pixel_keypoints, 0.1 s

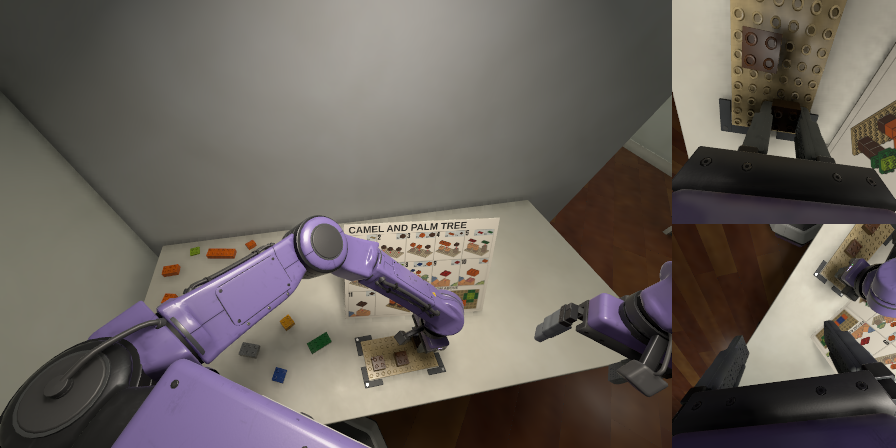R 394 207 417, 0 65 76, -81 -45 38, 94. L 234 326 714, 0 65 76, -18 -75 64, 30. Base. Camera 1537, 0 -65 -76

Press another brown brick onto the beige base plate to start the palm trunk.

R807650500 L594650500578654508587692492 B500500500
